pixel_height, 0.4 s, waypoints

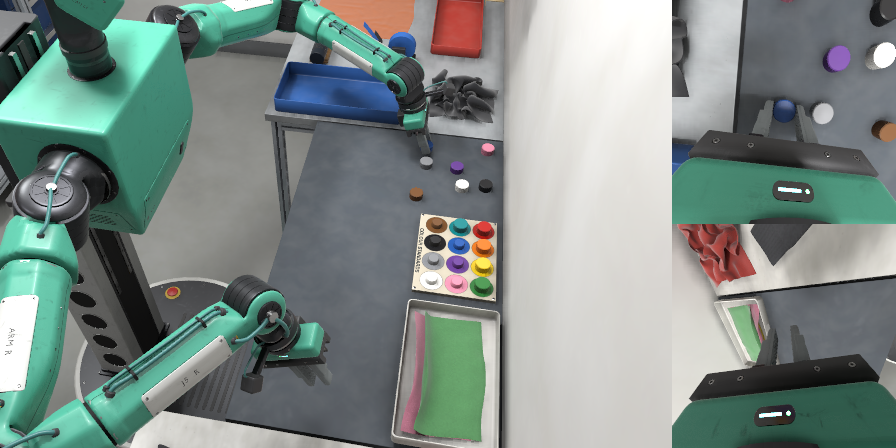R -34 940 494, 42 91 -7, -89 42 16, 20. L 227 1071 1217, 33 94 -7, -19 -1 -98, 31. Base. Camera 1092, 0 75 66, 100 0 0

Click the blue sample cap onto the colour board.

R317376152 L426140036500500500493 B500500500
